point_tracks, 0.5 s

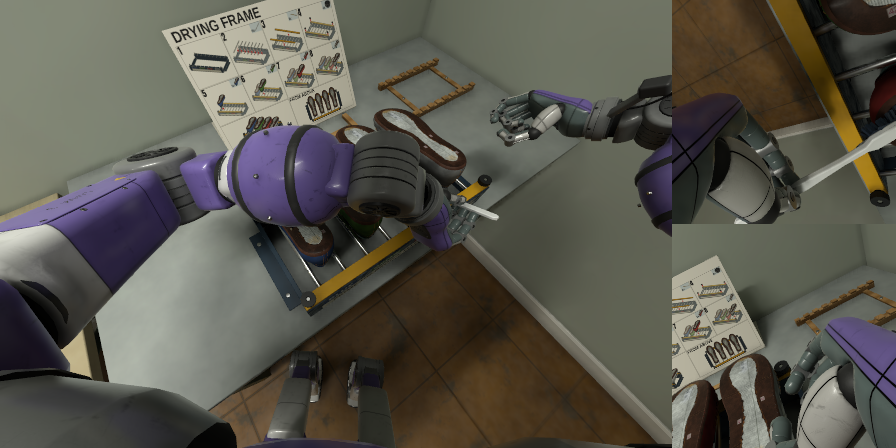R 308 -186 480, -82 30 49, -2 -87 50, 13, tips 17 27 107, 17 67 108, 6 44 74, -10 40 66. L 203 -30 406, 82 -33 47, -4 -85 -52, 0, tips 15 -38 124, 21 -52 125, 4 -53 125, -13 -54 122. Base. Head 6 63. Camera 535, 0 -45 -89
0: (569.3, 94.7, 0.421)
1: (493.7, 134.5, 0.471)
2: (488.1, 123.3, 0.488)
3: (0.017, 0.027, 0.107)
4: (0.017, 0.067, 0.108)
5: (0.006, 0.044, 0.074)
6: (-0.010, 0.040, 0.066)
10: (408.2, 230.2, 0.349)
11: (457.9, 199.9, 0.400)
12: (455.2, 210.6, 0.411)
13: (0.015, -0.038, 0.124)
14: (0.021, -0.052, 0.125)
15: (0.004, -0.053, 0.125)
16: (-0.013, -0.054, 0.122)
base: (0.000, 0.000, 0.000)
head: (0.100, 1.099)

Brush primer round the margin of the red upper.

0: (569.3, 94.5, 0.421)
1: (493.7, 134.3, 0.471)
2: (488.1, 123.2, 0.488)
10: (424.7, 218.8, 0.314)
11: (477.4, 187.8, 0.365)
12: (474.0, 199.8, 0.376)
13: (0.020, -0.073, 0.105)
14: (0.019, -0.030, 0.113)
15: (0.005, -0.044, 0.121)
16: (-0.012, -0.047, 0.118)
head: (0.100, 1.098)
